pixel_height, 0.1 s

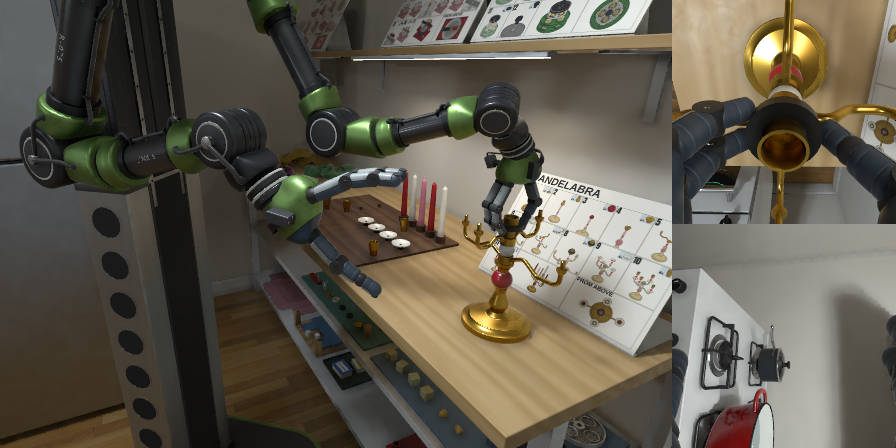R 53 193 471, 90 14 -42, 13 -99 -6, 126, tips 0 -75 146, 12 74 147, -12 74 147. L 348 302 793, -1 100 -1, 94 1 35, 40, tips 0 30 145, 12 -27 146, -12 -28 147. Base. Camera 535, 0 36 93, 100 0 0

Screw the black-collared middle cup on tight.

R379234342500500500500t500500500i500500500m500500500 L509223234500567498485t500489498i500504499m500507499 B500500500
